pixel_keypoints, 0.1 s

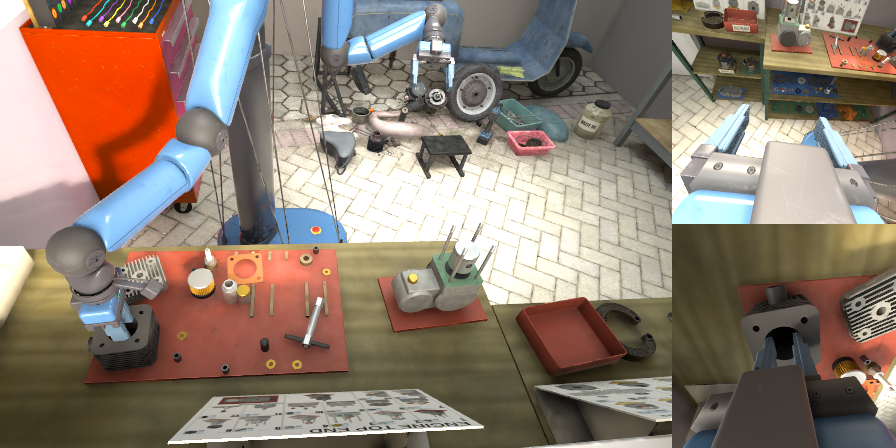R -404 194 758, -8 69 72, -19 -72 66, 27. L 283 -414 1187, -8 98 -18, -100 -8 -3, 94. Base. Camera 803, 8 -68 -72

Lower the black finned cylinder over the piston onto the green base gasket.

R263591488283668484288627494 L595236500
